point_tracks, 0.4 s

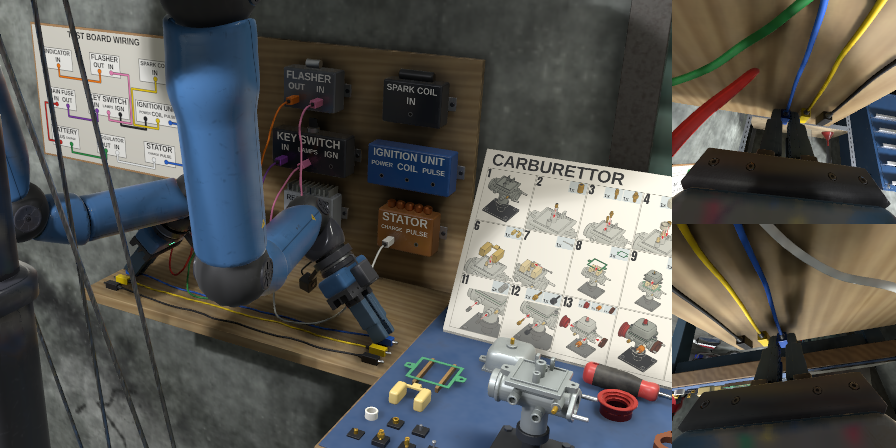R 74 176 1367, 55 84 -1, 48 -30 82, 12. L -381 81 1593, -58 60 56, -48 30 -82, 12. Base. Camera 677, 2 -93 -36
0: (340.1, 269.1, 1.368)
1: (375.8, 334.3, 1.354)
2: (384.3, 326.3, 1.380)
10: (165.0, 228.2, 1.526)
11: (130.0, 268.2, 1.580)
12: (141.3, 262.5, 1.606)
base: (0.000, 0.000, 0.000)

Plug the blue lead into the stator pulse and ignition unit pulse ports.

0: (332.6, 245.9, 1.326)
1: (373.2, 310.0, 1.322)
2: (377.7, 304.9, 1.339)
10: (153.4, 206.4, 1.484)
11: (122.3, 246.3, 1.547)
12: (130.2, 243.0, 1.563)
